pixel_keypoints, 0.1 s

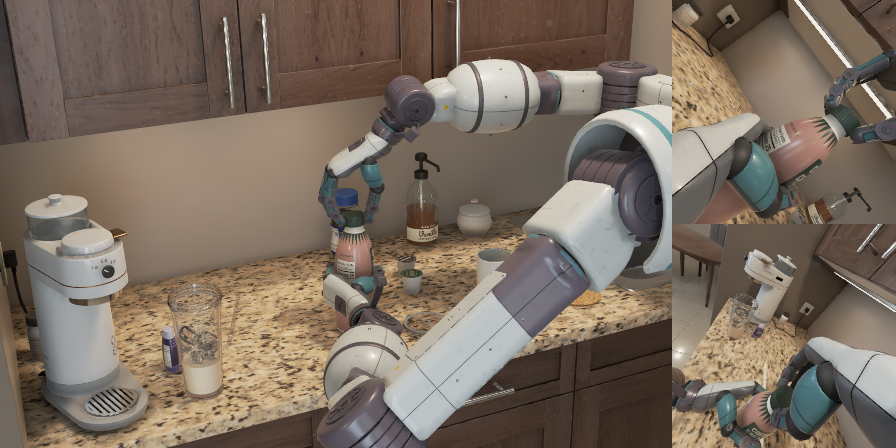R 34 -18 1764, 4 93 36, -100 3 3, 34, tips 22 29 153, 31 83 155, 6 83 155. L 57 96 1839, 41 -36 84, 91 11 -40, 40, tips 22 -30 151, 30 -95 152, 6 -86 153. Camera 867, -4 -93 -36

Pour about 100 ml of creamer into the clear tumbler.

R514400500525485500506485500t504542484i499471489m502484494 L503603500536569502516565498t506461488i499527496m500509497
